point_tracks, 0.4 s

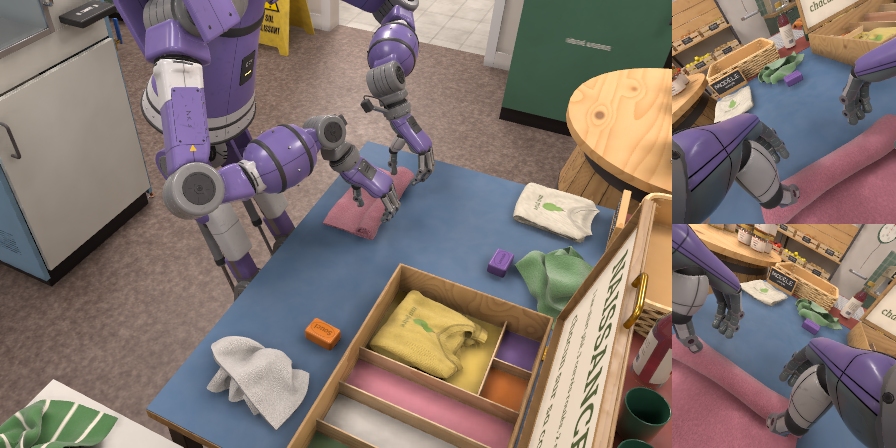R 84 -40 1321, 3 64 77, 93 27 -26, 46, tips 15 16 124, 21 77 125, 4 78 125, -13 79 122. L 160 -116 1406, -17 80 58, -85 -42 33, 39, tips 15 -22 124, 21 -74 125, 4 -77 125, -12 -77 122. Base. Camera 1699, 0 -75 -66
0: (374.3, 166.1, 1.229)
1: (358.9, 200.9, 1.330)
2: (387.4, 208.8, 1.313)
3: (0.015, 0.016, 0.124)
4: (0.021, 0.077, 0.125)
5: (0.004, 0.078, 0.125)
6: (-0.013, 0.079, 0.122)
10: (415.9, 127.9, 1.336)
11: (392.3, 168.5, 1.415)
12: (414.6, 178.4, 1.396)
13: (0.015, -0.022, 0.124)
14: (0.021, -0.074, 0.125)
15: (0.004, -0.077, 0.125)
16: (-0.012, -0.077, 0.122)
base: (0.000, 0.000, 0.000)

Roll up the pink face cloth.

0: (382.7, 167.8, 1.226)
1: (366.8, 201.6, 1.326)
2: (387.8, 208.7, 1.315)
3: (0.015, 0.031, 0.123)
4: (0.021, 0.069, 0.125)
5: (0.004, 0.074, 0.125)
6: (-0.013, 0.073, 0.122)
10: (417.1, 128.9, 1.335)
11: (392.9, 168.9, 1.415)
12: (412.9, 178.5, 1.398)
13: (0.015, -0.026, 0.123)
14: (0.021, -0.071, 0.125)
15: (0.004, -0.074, 0.125)
16: (-0.012, -0.072, 0.122)
